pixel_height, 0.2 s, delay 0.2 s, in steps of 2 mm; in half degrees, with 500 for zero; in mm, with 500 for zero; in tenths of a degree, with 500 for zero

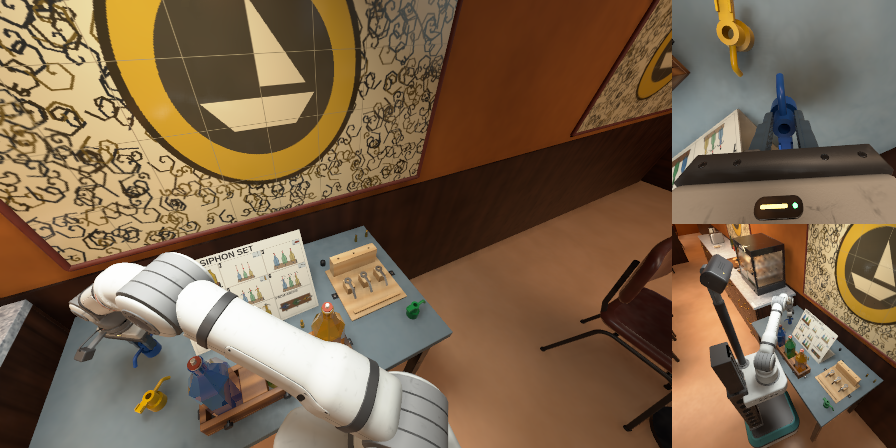R -549 726 318, -1 100 1, -99 -1 10, 27. Base. Camera 1578, 0 65 76, 100 0 0

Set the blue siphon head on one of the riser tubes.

R149342461500535500491 B500500500
